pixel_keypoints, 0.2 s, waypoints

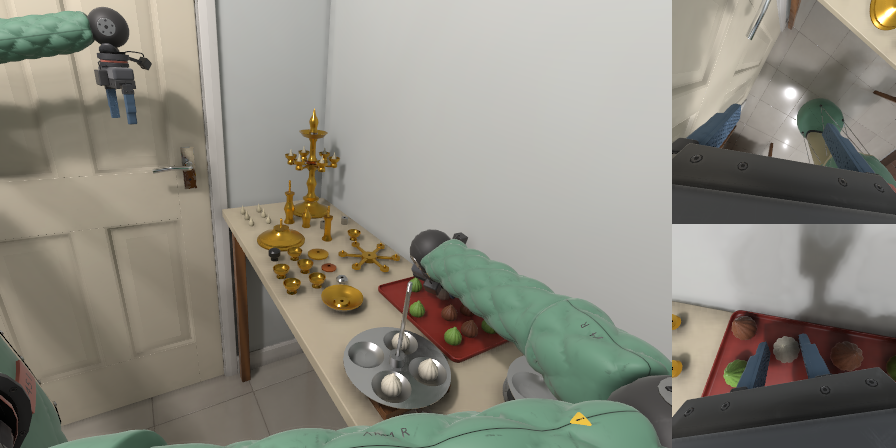R 267 162 897, 35 52 78, 79 29 -54, 40. L -567 -287 965, -6 91 40, 73 32 -60, 110. Base. Camera 521, 6 -91 -40

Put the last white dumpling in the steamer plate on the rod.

R600566501597590498615602503 L280265500298343500279333500
